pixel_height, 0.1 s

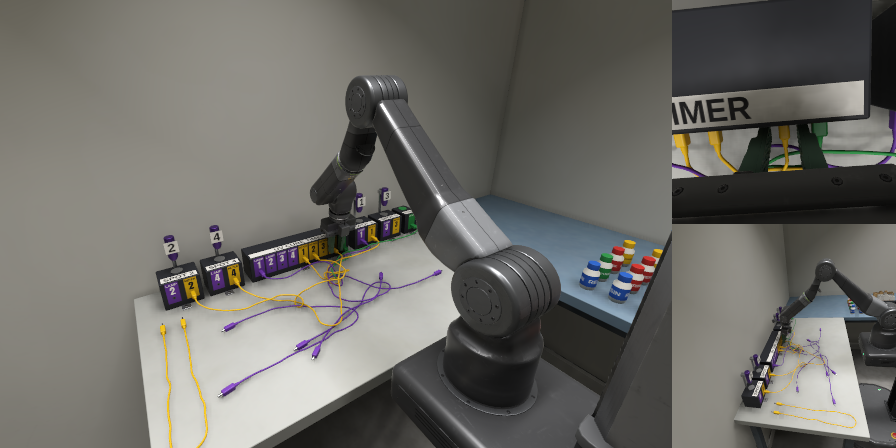R -9 537 1014, -10 98 16, 85 0 53, 27. Base. Camera 585, -1 40 91, 100 2 0

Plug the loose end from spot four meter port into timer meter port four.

R335247048500500500500 B500500500
